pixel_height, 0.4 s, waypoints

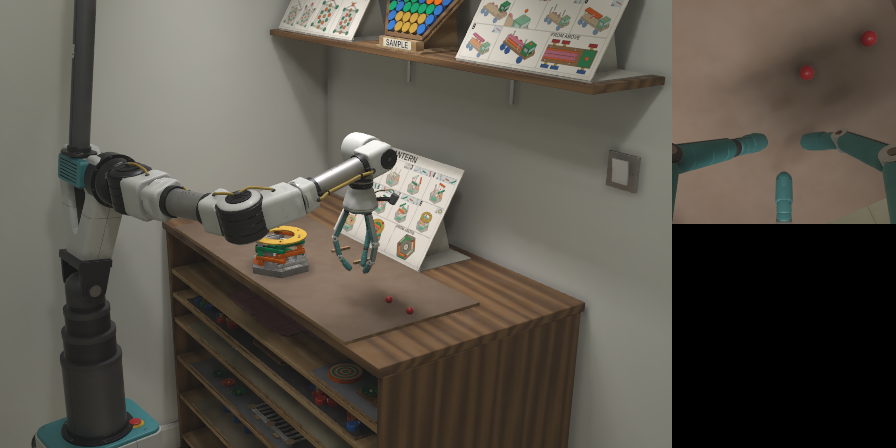R 57 765 1970, -1 100 0, -41 0 -91, 34, tips 0 -24 200, 20 12 200, -20 12 200. Base. Camera 863, 0 32 95, 100 0 0

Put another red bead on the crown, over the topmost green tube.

R407295052500500499499t500500500i500500500m500501500 B500500500
